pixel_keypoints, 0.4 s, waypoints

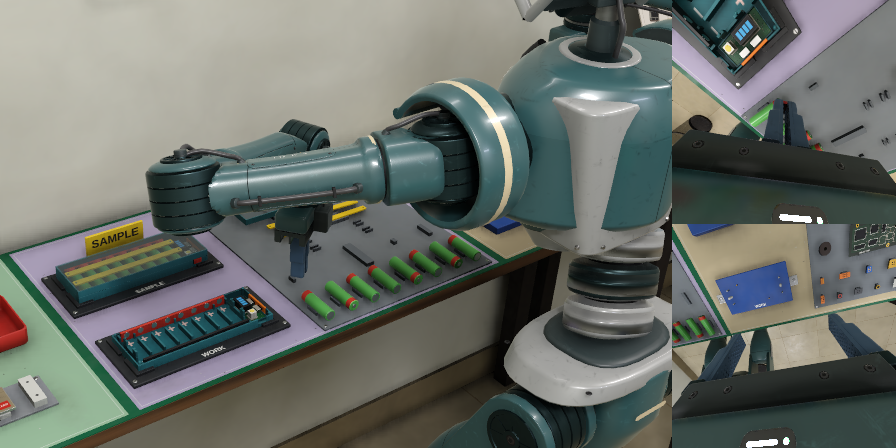R 405 -226 1793, -4 86 52, 80 -28 53, 110. L -56 65 1585, -5 85 52, 26 -49 83, 5. Base. Camera 934, 5 -86 -52

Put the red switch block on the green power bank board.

R744204500 L433498464429597464434608467 B500500500
